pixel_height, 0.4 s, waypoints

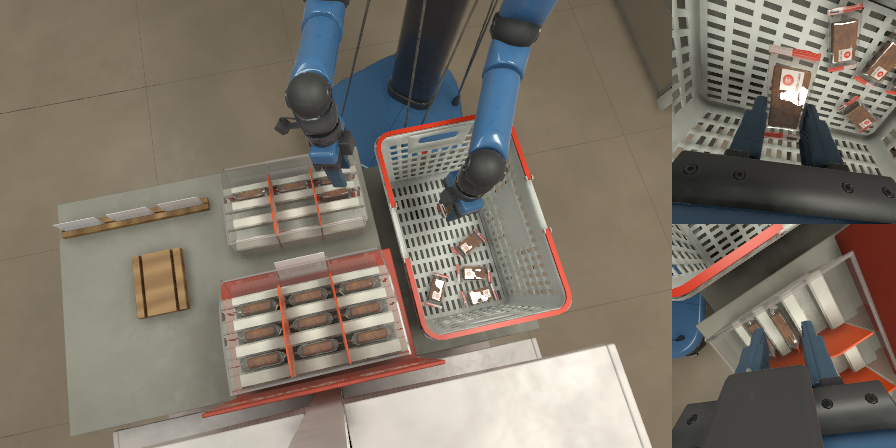R 9 899 358, 25 94 -25, -17 -21 -96, 36. L 271 1064 332, -8 100 -5, 30 -3 -95, 35. Base. Camera 1210, 0 96 27, 100 0 0

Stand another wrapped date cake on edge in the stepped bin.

R349169329500524476500 L441207191496475520499 B500500500
